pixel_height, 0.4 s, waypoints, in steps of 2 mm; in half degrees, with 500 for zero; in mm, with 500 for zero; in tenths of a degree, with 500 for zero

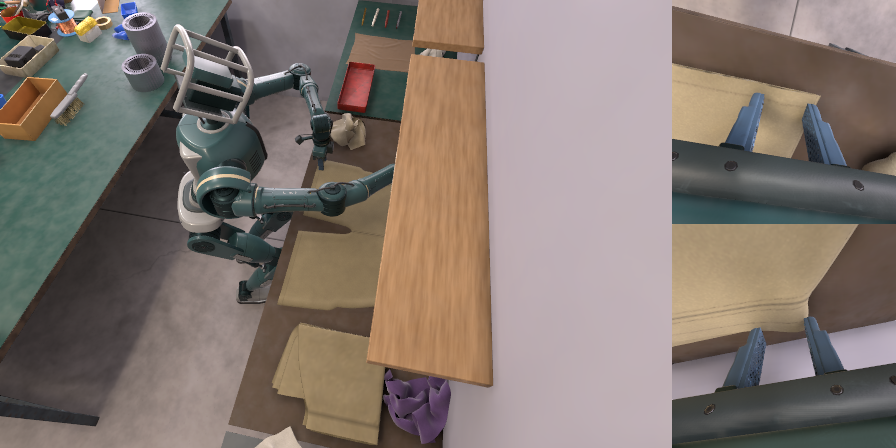R 354 1119 795, 56 82 -11, 19 0 98, 40. L -53 1135 992, 0 100 0, 19 0 98, 40. Base. Camera 1929, 0 85 53, 100 0 0

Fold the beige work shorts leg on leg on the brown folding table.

R430200405 L321163396500500500497 B500500500
